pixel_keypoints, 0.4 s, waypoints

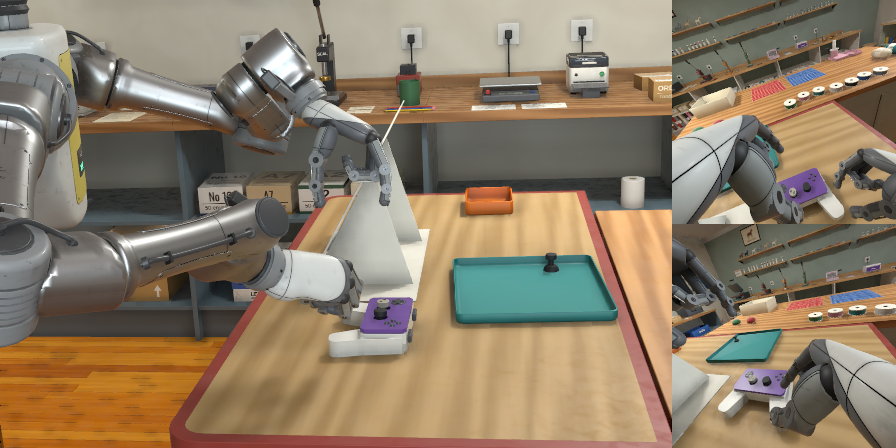R -6 105 1374, 15 46 88, 99 -1 -16, 17, tips 15 27 134, 17 74 135, 7 47 80, -11 43 71. L 23 -39 1425, 2 100 -4, -99 3 11, 51, tips 11 -5 134, 16 -97 136, 6 -47 80, -11 -43 71. Base. Camera 553, -6 -96 -26

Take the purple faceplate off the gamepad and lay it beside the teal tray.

R480562508480616507509616507t500500500i500500500m500499500r500500501 L522448531498569532549567531t500500500i500500500m500500500r500499500 B500500500
